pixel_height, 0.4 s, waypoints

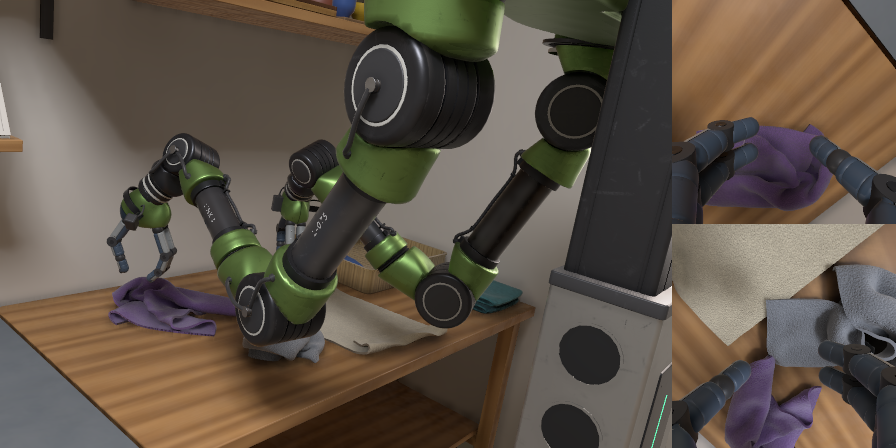R -58 379 1216, -7 100 7, 34 9 -94, 54, tips 0 -35 146, 12 35 147, -12 35 147. L -315 388 1067, -6 100 6, -99 -7 11, 40, tips 0 29 146, 12 -28 147, -12 -28 147. Base. Camera 533, 3 23 97, 99 -13 0

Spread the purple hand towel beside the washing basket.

R284245159504488502491t500504500i500495499m500495499 L167277121498469495499t500500500i500500500m500500500 B500500500
